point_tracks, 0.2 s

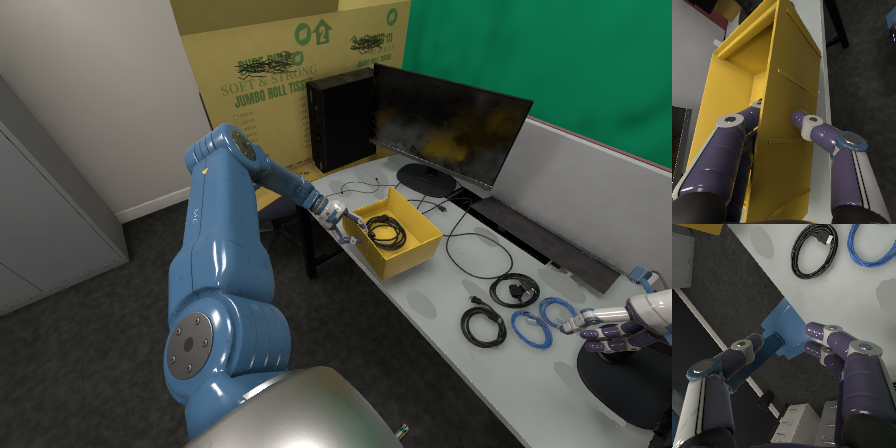R 446 200 506, -48 54 69, 86 43 27, 46, tips 0 -32 145, 12 31 146, -12 31 146. L 78 37 851, 79 57 23, -61 77 20, 1, tips 0 16 144, 12 -6 146, -12 2 143. Camera 770, -2 -69 -72
0: (667.7, 312.1, 0.423)
1: (569.7, 327.3, 0.497)
2: (592.4, 338.9, 0.515)
3: (0.000, -0.032, 0.145)
4: (0.012, 0.031, 0.146)
5: (-0.012, 0.031, 0.146)
10: (329.4, 212.3, 0.824)
11: (358.5, 237.7, 0.854)
12: (362.8, 232.4, 0.849)
13: (0.000, 0.016, 0.144)
14: (0.012, -0.006, 0.146)
15: (-0.012, 0.002, 0.143)

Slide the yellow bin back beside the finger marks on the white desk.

0: (668.6, 312.4, 0.422)
1: (570.1, 327.4, 0.496)
2: (592.9, 339.2, 0.514)
3: (0.000, -0.032, 0.146)
10: (317.3, 210.5, 0.848)
11: (347.2, 232.7, 0.884)
12: (350.8, 227.6, 0.880)
13: (0.000, -0.007, 0.133)
14: (0.012, 0.017, 0.132)
15: (-0.012, 0.017, 0.133)
